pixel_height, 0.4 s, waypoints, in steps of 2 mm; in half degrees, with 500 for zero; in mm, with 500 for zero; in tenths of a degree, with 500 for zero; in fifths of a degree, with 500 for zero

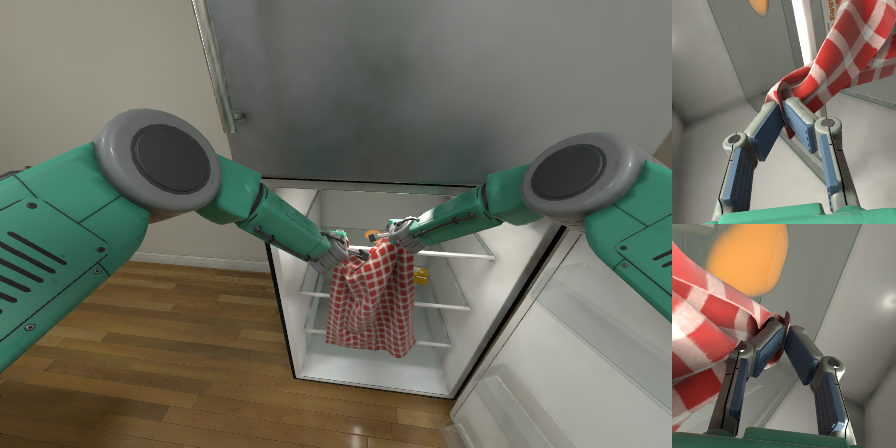R 191 432 665, 0 47 88, 0 -88 47, 3. L 14 421 581, 16 47 87, -9 88 -46, 3. Base. Head 0 32. Camera 1254, 0 53 85, 100 0 0

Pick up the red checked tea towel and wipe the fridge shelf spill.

R385223405501500500497 L340240414500500500497 B500500500 E501500
